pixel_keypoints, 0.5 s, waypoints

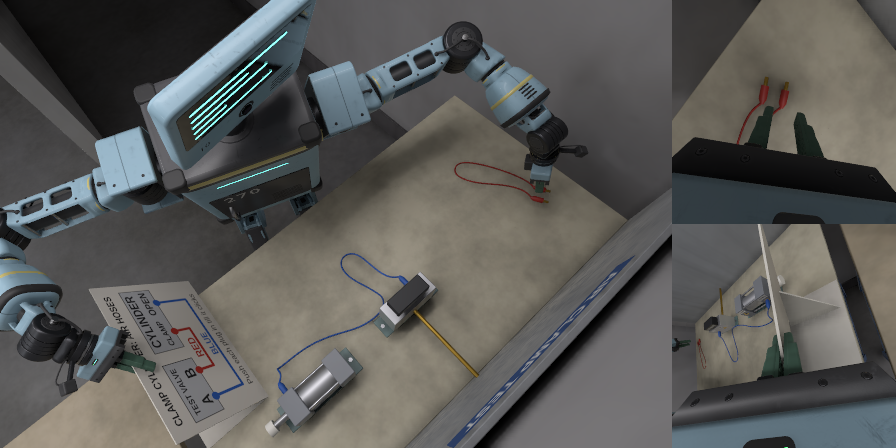R -414 317 883, 75 46 47, -62 74 26, 3. L 592 -117 1161, 33 49 80, -36 85 -38, 30. Base. Camera 1134, -8 -43 -90

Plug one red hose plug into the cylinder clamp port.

R256687500314709501311716499 L697426564697471555700451554 B500500500
